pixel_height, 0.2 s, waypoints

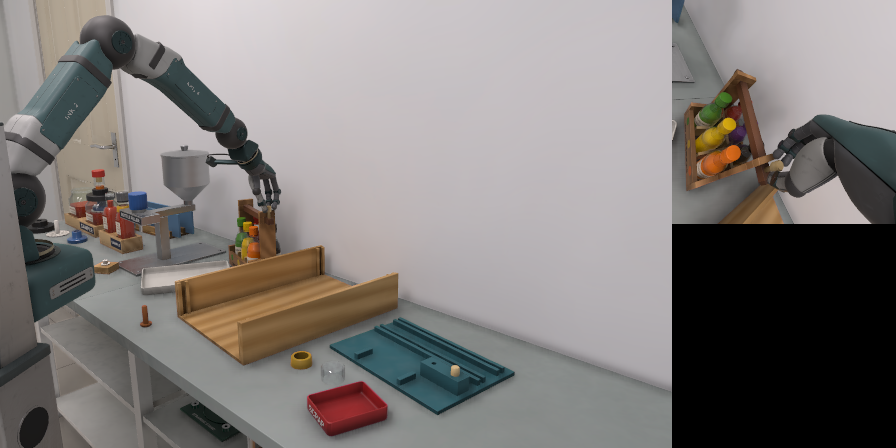R -182 348 1466, 16 99 -5, 44 -3 90, 17, tips 15 31 124, 24 63 126, 7 63 125. Base. Camera 555, 0 26 97, 100 0 0

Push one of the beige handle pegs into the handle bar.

R267202215500501500501t500500500i500500500m500500500
